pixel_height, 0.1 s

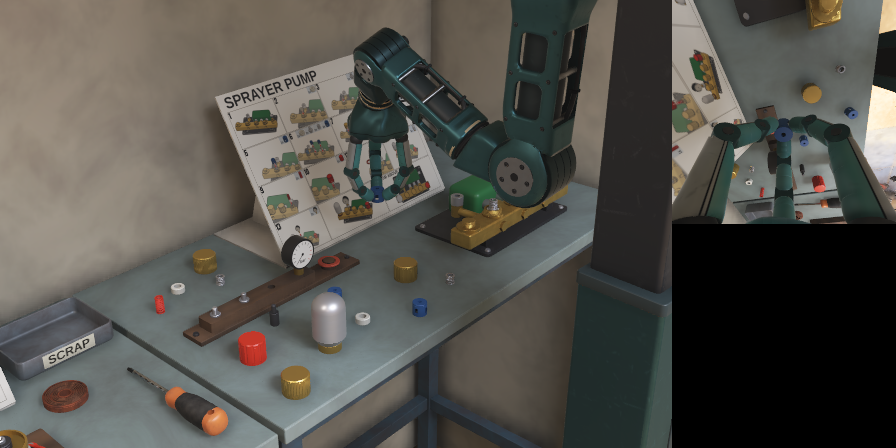R 48 569 1299, -1 100 0, 6 0 -100, 17, tips 0 -17 152, 14 8 152, -15 9 152. Base. Camera 707, -1 44 90, 100 3 0

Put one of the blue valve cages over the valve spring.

R407182138500517499485t500510496i487492493m513493493
